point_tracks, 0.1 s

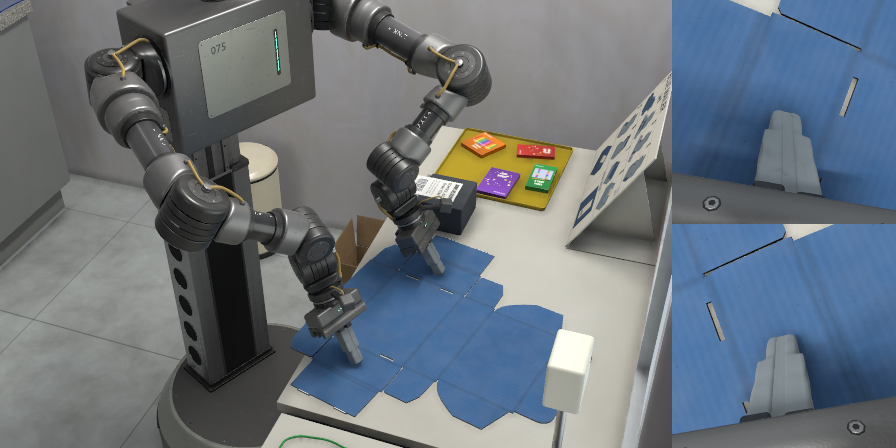R 36 254 1733, 38 89 24, -71 45 -55, 0. L 218 94 1937, 48 80 35, -42 56 -71, 0. Base. Camera 1252, -4 -80 -59
0: (329.7, 300.8, 1.705)
1: (357.3, 352.5, 1.739)
2: (350.0, 358.0, 1.728)
10: (411.7, 221.8, 1.895)
11: (435.2, 269.6, 1.930)
12: (438.4, 264.1, 1.944)
base: (0.000, 0.000, 0.000)

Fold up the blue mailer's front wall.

0: (324.7, 313.6, 1.690)
1: (351.8, 365.7, 1.725)
2: (344.5, 371.3, 1.714)
10: (407.9, 232.1, 1.882)
11: (430.8, 280.5, 1.917)
12: (434.0, 274.9, 1.931)
base: (0.000, 0.000, -0.001)
